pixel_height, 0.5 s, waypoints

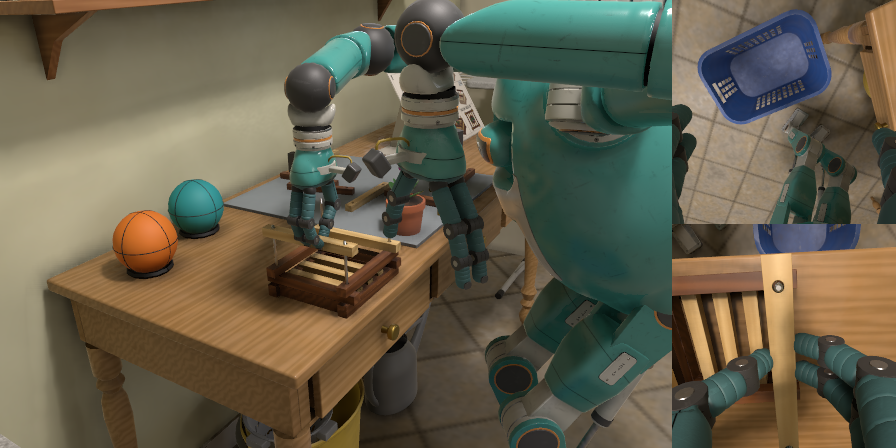R -48 385 874, -1 100 -2, -55 -2 -83, 12, tips 0 -15 145, 12 13 147, -12 14 147. L 91 295 621, 0 100 1, -50 -1 86, 126, tips 0 75 145, 12 -74 147, -12 -74 147. Base. Camera 514, -2 39 92, 100 5 0

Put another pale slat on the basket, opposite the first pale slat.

R319261081500500500488t500524488i500481492m500481492 L427247219 B500500500
